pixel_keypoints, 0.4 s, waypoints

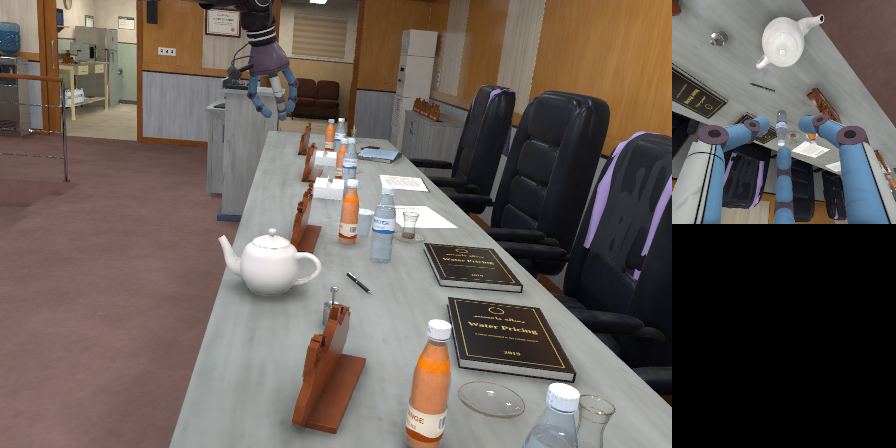R -124 -250 1298, 17 85 51, -26 -45 85, 39, tips 0 -27 146, 24 14 146, -24 14 146. Camera 547, 9 -96 -27

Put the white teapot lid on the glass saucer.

R428317522443400518438386522t500500500i500500500m500500500
